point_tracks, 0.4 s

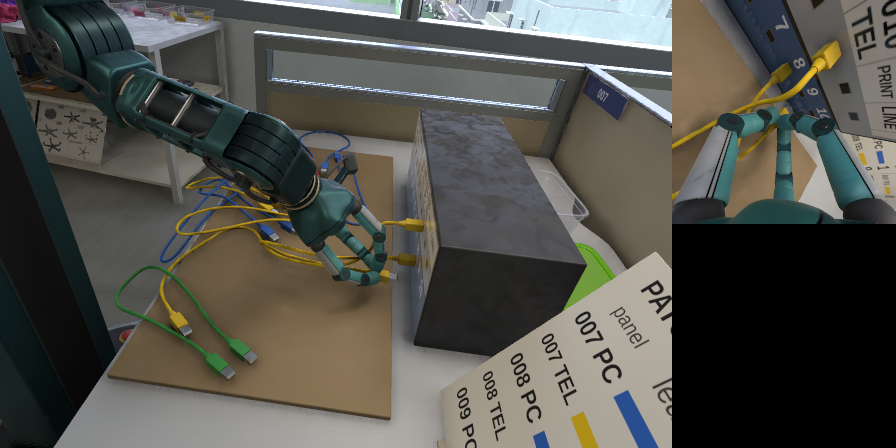R 57 59 591, 66 66 35, 26 23 -94, 4, tips 0 -15 153, -1 0 147, -13 8 152. Base. Camera 442, 7 -82 -57
0: (317.5, 208.0, 0.549)
1: (372.0, 262.0, 0.602)
2: (377.9, 267.5, 0.580)
3: (0.000, -0.015, 0.153)
4: (-0.001, 0.000, 0.147)
5: (-0.013, 0.008, 0.152)
base: (0.000, 0.000, 0.000)

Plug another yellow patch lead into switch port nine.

0: (318.2, 209.2, 0.550)
1: (373.0, 263.5, 0.601)
2: (378.0, 268.2, 0.582)
3: (0.000, -0.006, 0.149)
4: (-0.002, -0.001, 0.146)
5: (-0.002, 0.001, 0.146)
